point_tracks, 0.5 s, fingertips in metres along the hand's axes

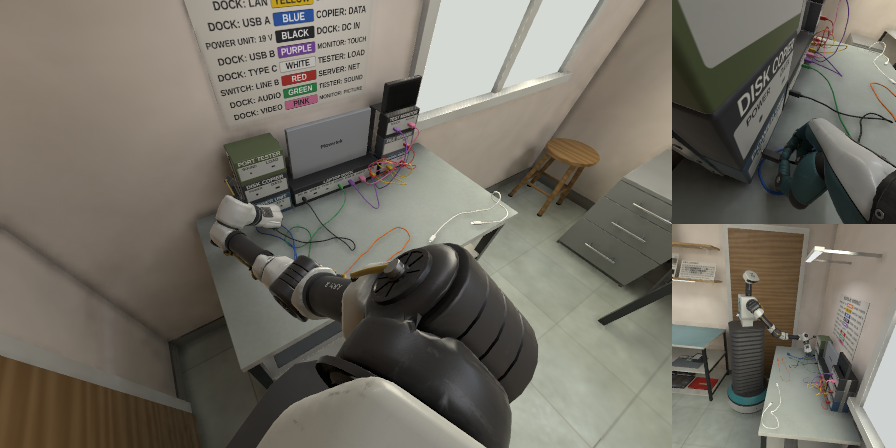R -237 -8 900, -30 35 89, 87 -29 41, 0, tips 17 39 105, 19 52 108, 6 45 63, -10 42 56, -22 42 51. Base. Head -56 48. Camera 1496, 1 -66 -75
0: (268.6, 206.4, 0.794)
1: (263.0, 221.6, 0.896)
2: (268.7, 219.9, 0.904)
3 thumb: (0.017, 0.039, 0.105)
4 index: (0.019, 0.052, 0.108)
5 middle: (0.006, 0.045, 0.063)
6 ring: (-0.010, 0.042, 0.056)
7 little: (-0.022, 0.042, 0.051)
base: (0.000, 0.000, 0.000)
head: (-0.978, 0.841)

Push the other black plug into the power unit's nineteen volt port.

0: (267.7, 204.8, 0.796)
1: (262.3, 220.2, 0.898)
2: (268.0, 218.6, 0.906)
3 thumb: (0.020, 0.057, 0.093)
4 index: (0.024, 0.033, 0.093)
5 middle: (0.006, 0.045, 0.064)
6 ring: (-0.011, 0.043, 0.056)
